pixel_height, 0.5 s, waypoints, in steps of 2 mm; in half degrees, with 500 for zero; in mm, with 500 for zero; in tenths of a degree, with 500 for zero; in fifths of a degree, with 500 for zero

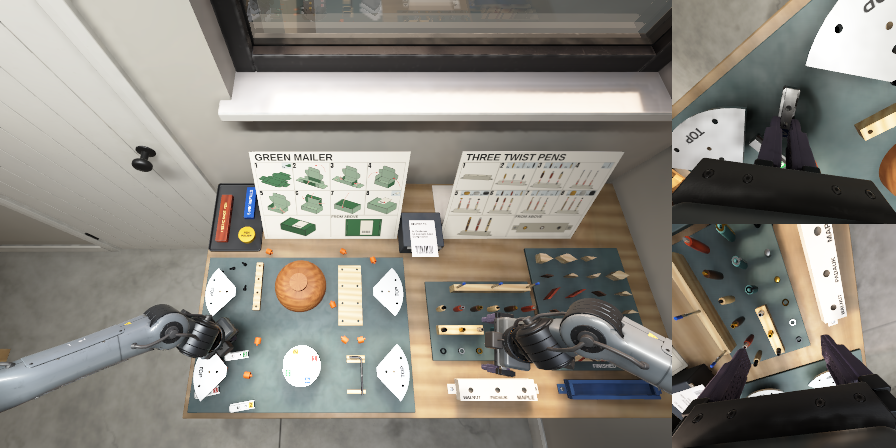R 360 783 4, 0 100 0, -17 0 -98, 94. L -298 921 17, 0 100 0, 72 0 70, 12. Base. Head 0 69. Camera 1812, 0 93 36, 100 0 0

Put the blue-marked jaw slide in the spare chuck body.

R488343515 L247364465499531500488
